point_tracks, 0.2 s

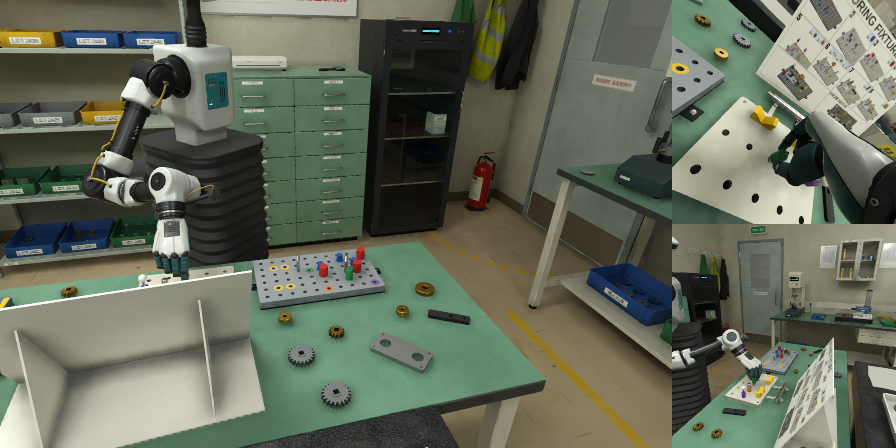R -360 123 998, -2 89 45, 26 44 -86, 4, tips 15 32 124, 16 59 125, 7 44 70, -10 40 62, -21 39 56. Base. Camera 624, 3 -89 -45
0: (176.5, 230.2, 0.944)
1: (184.1, 272.1, 1.008)
2: (183.6, 277.7, 0.987)
3: (0.015, 0.032, 0.124)
4: (0.016, 0.059, 0.125)
5: (0.007, 0.044, 0.070)
6: (-0.010, 0.040, 0.062)
7: (-0.021, 0.039, 0.056)
base: (0.000, 0.000, 0.000)

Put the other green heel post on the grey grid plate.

0: (187.6, 219.0, 0.940)
1: (194.4, 262.3, 1.002)
2: (194.5, 266.7, 0.985)
3: (0.017, 0.047, 0.120)
4: (0.018, 0.046, 0.120)
5: (0.007, 0.044, 0.068)
6: (-0.010, 0.040, 0.060)
7: (-0.020, 0.040, 0.054)
